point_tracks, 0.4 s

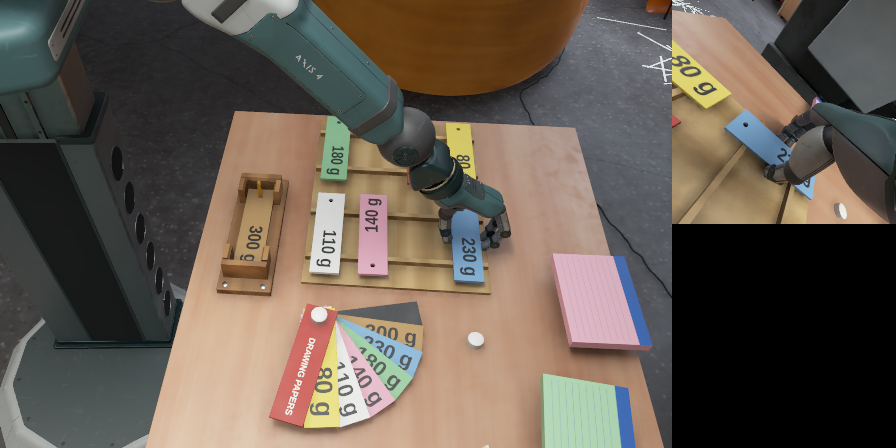R 202 19 955, -1 66 75, 100 5 -3, 40, tips 15 18 125, 21 73 126, 4 73 126. Base. Camera 1583, 1 -65 -76
0: (480.8, 180.2, 0.864)
1: (446.7, 234.6, 0.956)
2: (486.2, 236.6, 0.954)
3: (0.015, 0.018, 0.125)
4: (0.021, 0.073, 0.126)
5: (0.004, 0.073, 0.126)
base: (0.000, 0.000, 0.000)

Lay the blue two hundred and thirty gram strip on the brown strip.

0: (481.1, 178.5, 0.862)
1: (452.2, 233.5, 0.953)
2: (481.3, 235.0, 0.952)
3: (0.017, 0.035, 0.121)
4: (0.021, 0.066, 0.124)
5: (0.004, 0.070, 0.124)
